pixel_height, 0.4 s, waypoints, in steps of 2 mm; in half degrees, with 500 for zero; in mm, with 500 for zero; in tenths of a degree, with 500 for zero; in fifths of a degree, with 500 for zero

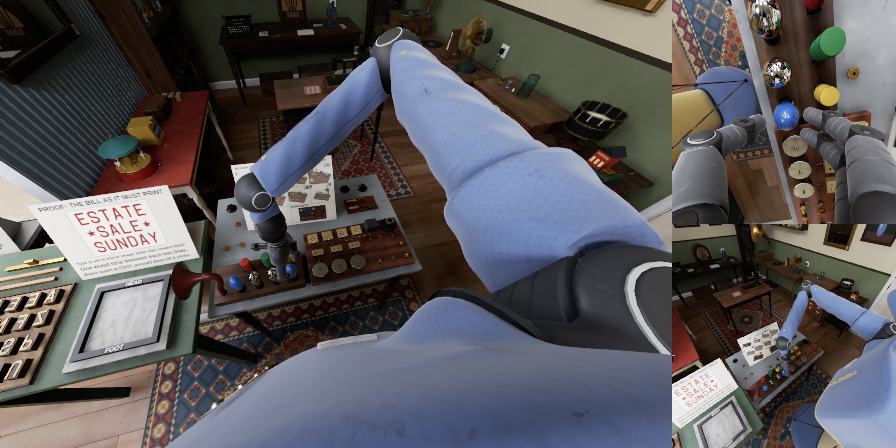R -168 728 335, 0 100 0, 3 0 100, 47, tips 0 -35 177, 15 35 178, -15 34 178. Base. Head -20 54. Camera 880, 0 82 58, 100 0 0

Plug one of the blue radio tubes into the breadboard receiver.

R289269058500501500487t500508500i500494500m500492500 B500500500
